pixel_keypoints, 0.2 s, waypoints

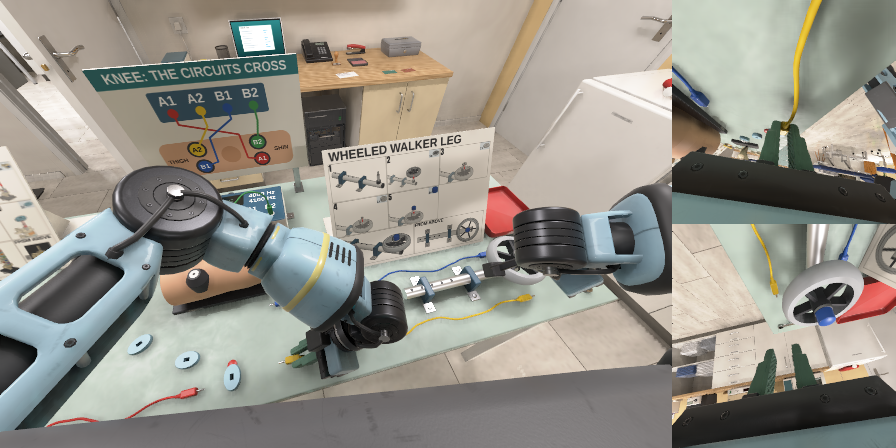R 420 85 453, 69 31 65, -25 -74 62, 23. L -71 255 466, -68 58 45, 24 75 -61, 12. Base. Head -5 50. Camera 558, 0 -64 -77

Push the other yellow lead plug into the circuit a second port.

R685552479706587482689558483 L483659420440707436439688422 B500500500
